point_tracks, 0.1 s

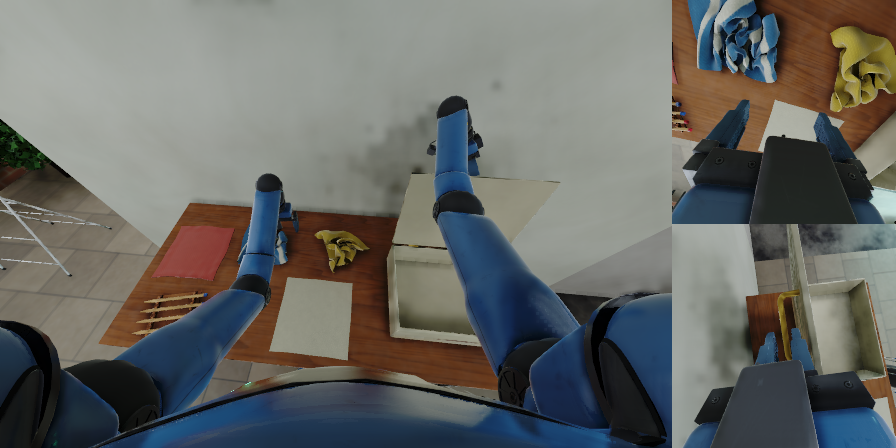R 453 -177 744, 58 62 53, -9 70 -71, 22. L -203 17 861, 0 60 80, 100 -3 3, 94. Base. Camera 947, 0 -60 -80
0: (461.3, 140.1, 0.680)
1: (469.1, 166.3, 0.759)
2: (473.5, 173.0, 0.729)
10: (275.5, 206.9, 0.765)
11: (297.0, 226.8, 0.863)
12: (267.2, 227.8, 0.860)
base: (0.000, 0.000, 0.000)

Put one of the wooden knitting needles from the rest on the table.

0: (459.2, 137.2, 0.667)
1: (468.4, 161.9, 0.748)
2: (472.2, 169.5, 0.720)
10: (275.4, 207.0, 0.765)
11: (296.9, 226.9, 0.863)
12: (267.1, 227.9, 0.860)
